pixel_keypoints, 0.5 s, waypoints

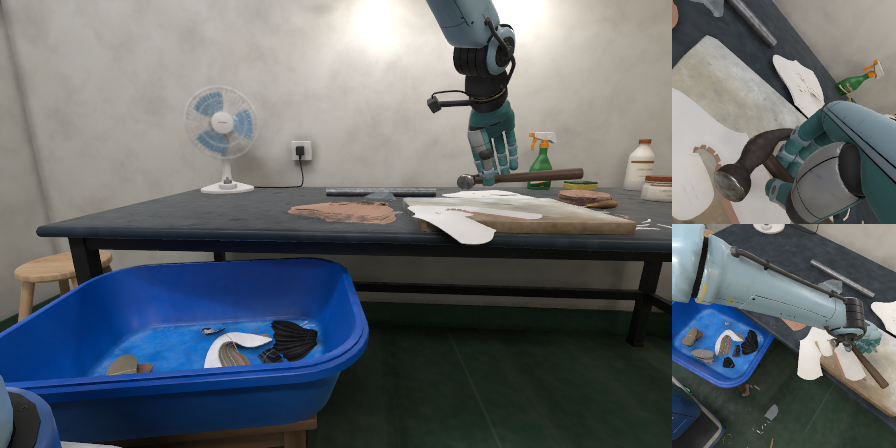R 335 -99 686, 28 95 14, 31 -23 92, 10, tips 22 46 145, 25 75 149, 5 74 148, -15 69 144, -33 72 130. Camera 865, -1 -97 -23

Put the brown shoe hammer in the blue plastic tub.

R583340440598428449598426437t501532484i499475491m500491496r501497499l500500500
